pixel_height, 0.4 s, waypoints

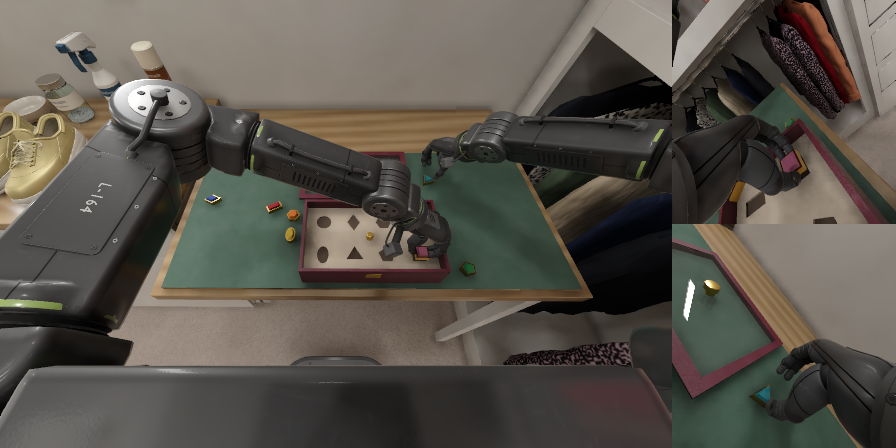R 248 477 474, -1 100 3, -31 -4 95, 34, tips 12 17 104, 20 63 105, 5 63 105, -8 34 56, -18 33 50. L 177 464 231, 3 100 -1, -100 3 0, 22, tips 13 -21 104, 20 -56 106, 6 -56 105, -9 -36 47, -18 -35 42. Base. Head 0 57. Camera 539, 0 84 54, 100 0 0

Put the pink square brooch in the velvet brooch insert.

R430169056500500500499t500500500i500499500r500500500l500500499 L422250074500500501485t501488497i498506498m500505498r500500500l500500500 B500500500
